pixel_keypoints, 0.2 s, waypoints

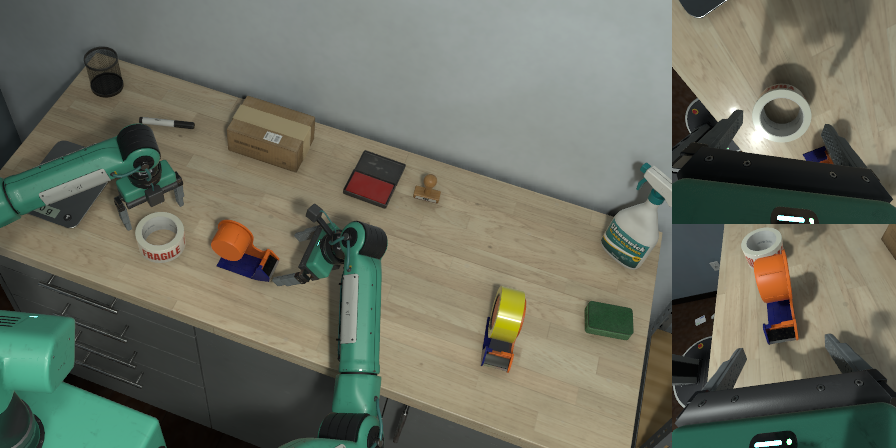R -95 72 1656, -71 18 68, 34 -75 57, 110. L -387 -26 1676, -5 57 82, 83 -43 35, 110. Camera 1475, 6 -58 -81

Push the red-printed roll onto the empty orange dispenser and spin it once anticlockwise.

R491535503439586503462515503 L311431506347465505290502505
